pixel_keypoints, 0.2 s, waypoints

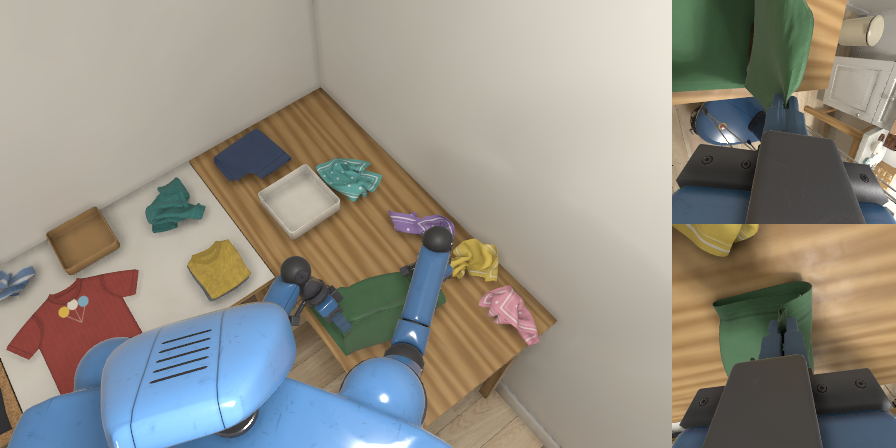R 273 166 1611, 7 56 83, 55 67 -50, 8. L 22 267 1487, 54 68 50, 39 33 -86, 4. Base. Camera 2378, -5 -52 -85

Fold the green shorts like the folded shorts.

R590545513586574510590582513 L472590527499637522495629526 B500500500
